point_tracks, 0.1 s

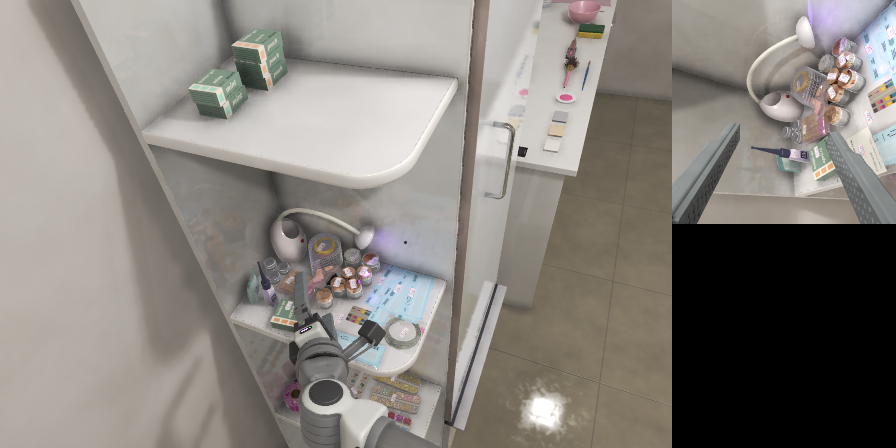R -34 123 800, -10 -41 91, 46 79 40, 80. Camera 792, -12 -70 -70
0: (318.9, 346.5, 0.691)
1: (298.6, 276.2, 0.780)
2: (328.2, 321.5, 0.820)

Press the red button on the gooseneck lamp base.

done
